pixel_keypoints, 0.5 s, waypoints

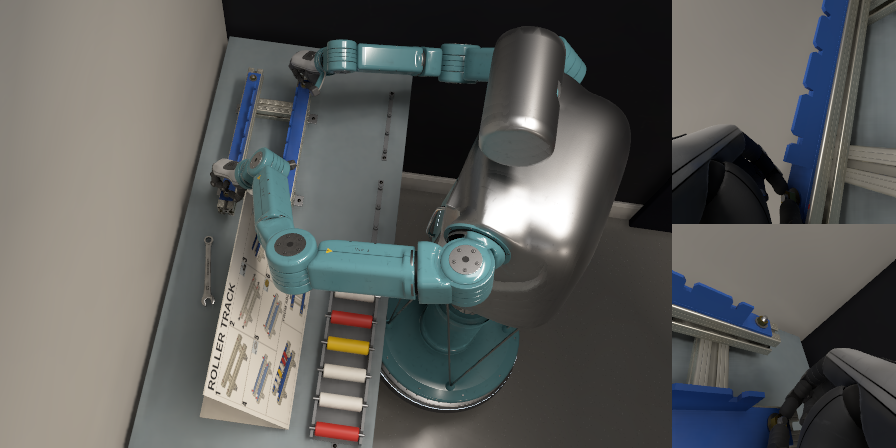R -78 -352 1819, -4 43 90, -69 -66 28, 1, tips 17 34 106, 18 57 108, 6 44 67. L -257 -69 1676, -24 60 76, 77 60 -24, 2, tips 18 -34 106, 18 -57 108, 6 -43 67. Base. Camera 2365, 4 -42 -91

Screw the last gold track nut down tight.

R469248500468296500469289500t501507496i501494496m500501496 L396403500391458500386452499t500492496i501507496m500499496 B500500500
